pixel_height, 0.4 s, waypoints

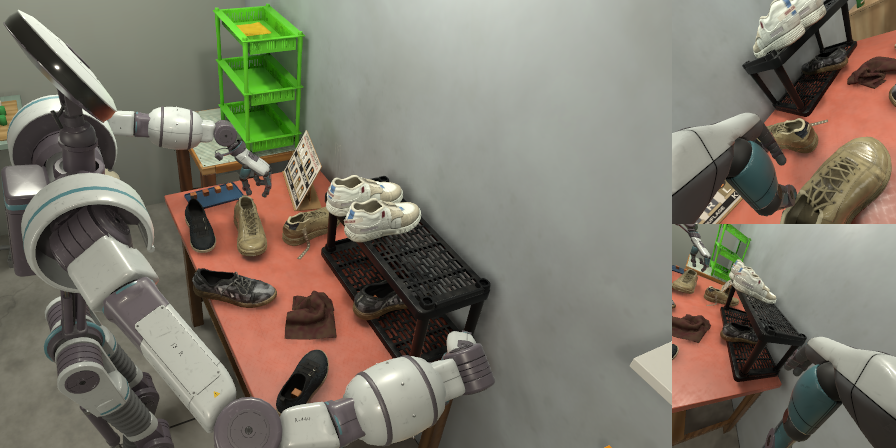R 347 1096 886, 5 98 17, 30 -18 94, 119, tips 21 -12 152, 30 128 154, 6 128 155. L -211 1233 1788, 0 100 -1, -100 0 8, 21, tips 21 -29 153, 23 -86 155, 9 -55 92. Base. Camera 1399, 4 61 79, 100 -7 0

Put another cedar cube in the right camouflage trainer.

R450370302500500500500t500500500m500500500 L243173150501461500500t500500500i499500500m500500499 B500500500
